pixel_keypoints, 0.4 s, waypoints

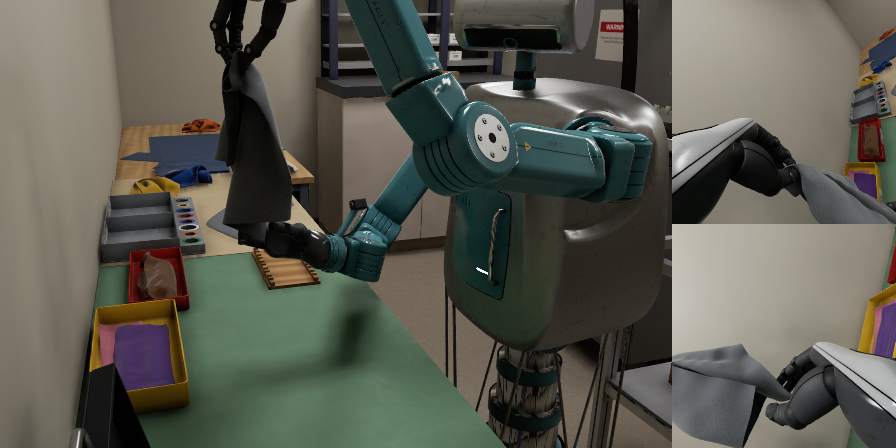R -111 5 994, -32 -23 -92, -95 3 32, 25, tips 15 26 124, 21 66 125, 4 66 126. L -128 -222 877, -32 83 46, 81 49 -31, 0, tips 16 -40 123, 22 -54 125, 4 -53 124. Base. Camera 589, 0 -95 -31

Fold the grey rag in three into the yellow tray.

R456527500437502501416504498t501506500i500496500m500494500 L428127500409254500397245500t500484493i499512495m500505498 B500500500
